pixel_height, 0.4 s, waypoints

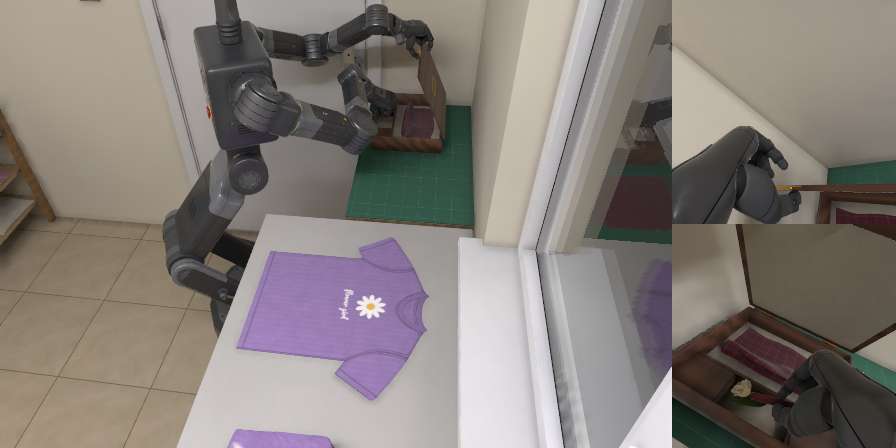R 128 1025 1703, 6 94 32, 100 -3 -9, 0, tips 15 38 124, 16 58 126, 7 45 63, -10 43 57, -22 42 51. L 248 808 1712, 30 92 26, -87 38 -33, 17, tips 16 -24 124, 15 -69 126, 6 -44 74, -10 -40 66, -21 -39 59. Base. Camera 1102, -3 67 74, 100 5 0

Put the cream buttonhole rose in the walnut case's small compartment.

R384115062496500500500t501504499i501495499m500499504r500499503l500499503 L422050294500500500499t499499500i500500500m500500500r500500500l500500500 B500500500
